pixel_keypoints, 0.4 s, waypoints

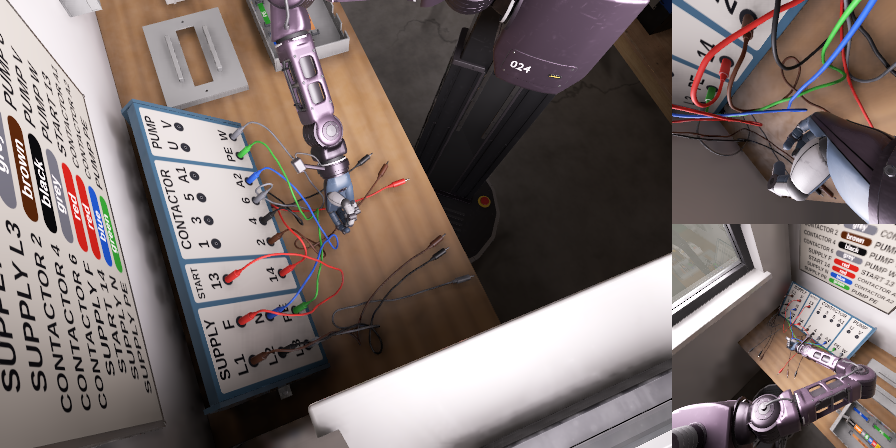R 31 12 905, 48 82 -30, -18 43 89, 10, tips 14 23 91, 14 55 92, 5 36 63, -9 34 56, -18 33 50. Base. Camera 958, 4 -34 -94

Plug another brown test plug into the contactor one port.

R484457490533504519526519519t500500499i500500500m500500499r500500500l500500500
